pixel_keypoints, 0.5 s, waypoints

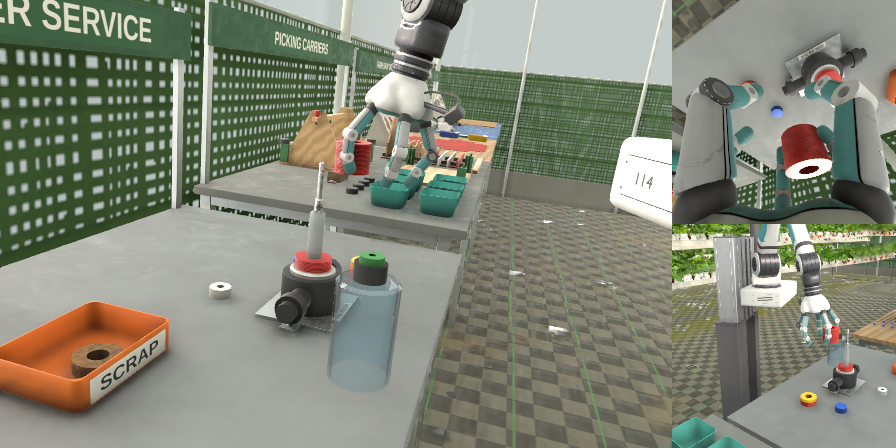R 68 -86 857, -28 91 29, -95 -31 6, 87, tips 0 -51 147, 48 -16 147, 32 41 147, -33 41 147, -48 -16 147. Base. Camera 353, 9 -96 -27

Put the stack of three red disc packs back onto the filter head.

R546262399551401403490371401t500500500i500500500m480498497r521498496l500500500 B500500500
